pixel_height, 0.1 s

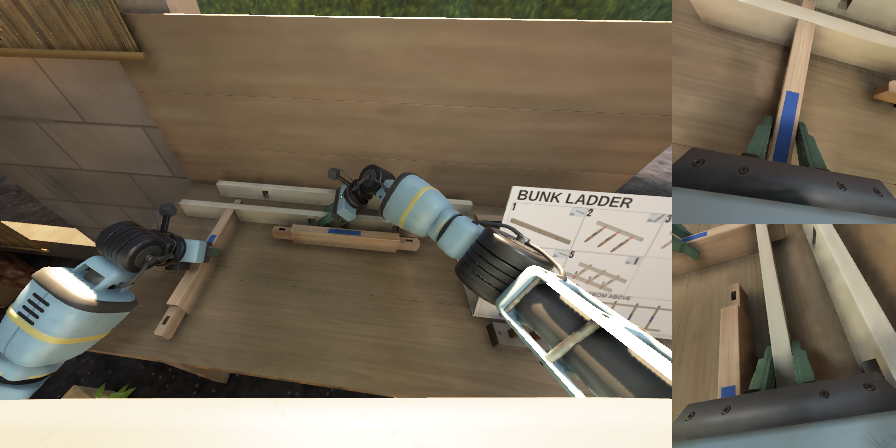R -40 494 468, -68 73 9, 12 0 99, 22. L -339 490 342, 6 84 53, 99 0 -11, 33. Base. Head 0 48. Camera 532, 0 74 67, 100 0 0

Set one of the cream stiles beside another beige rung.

R322217038500499499520 L205249052500500500513 B500500500 E500500
